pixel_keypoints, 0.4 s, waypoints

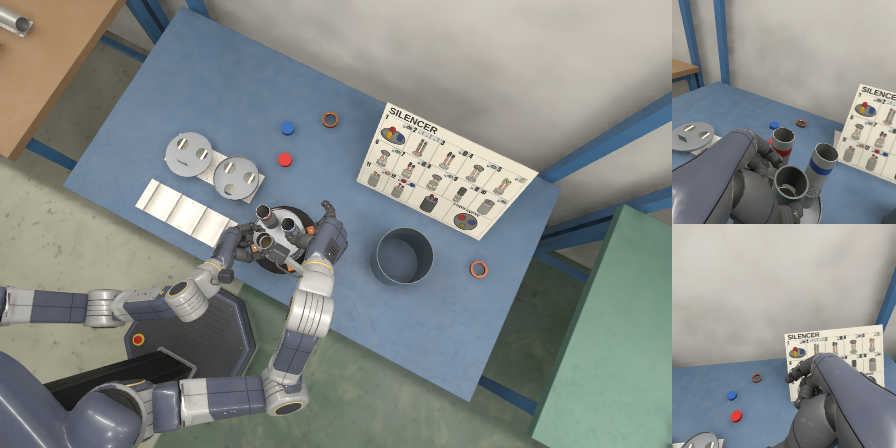R -57 -8 853, -44 -33 83, 74 -66 12, 58, tips 15 -3 124, 15 96 126, 6 44 74, -10 40 66, -21 39 60. L -181 42 1021, 69 -2 73, 21 96 -17, 23, tips 15 -20 124, 15 -71 125, 7 -45 63, -10 -43 56, -22 -41 51. Base. Camera 1260, 1 -18 -98

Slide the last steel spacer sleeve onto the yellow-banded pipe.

R497525500458510500484476499t500500500i499499500m500500500r500500500l500500500 L387530535429533533428518531t502484497i502517496m500500500r500500500l500500500 B500500500
